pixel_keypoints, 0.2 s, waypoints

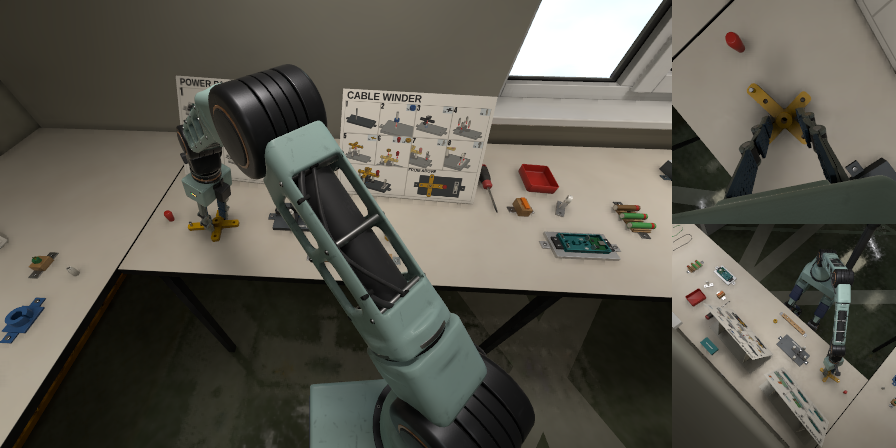R -334 -16 794, -22 55 81, 45 -68 58, 44. Base. Camera 1428, 0 -65 -76

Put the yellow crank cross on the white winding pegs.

R374449500378494516383487484 B500501500
